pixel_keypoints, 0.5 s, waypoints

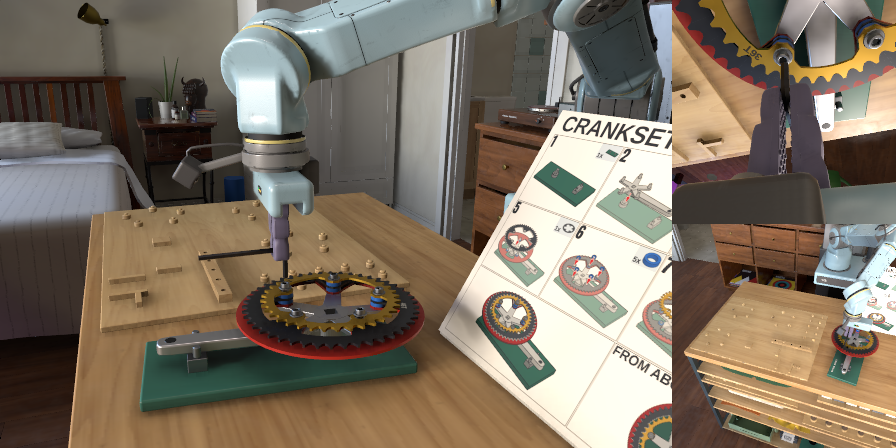R -62 24 618, 1 96 28, 29 27 -92, 4. Base. Camera 1156, 1 -96 -29

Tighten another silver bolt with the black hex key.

R441366489436529480452532505
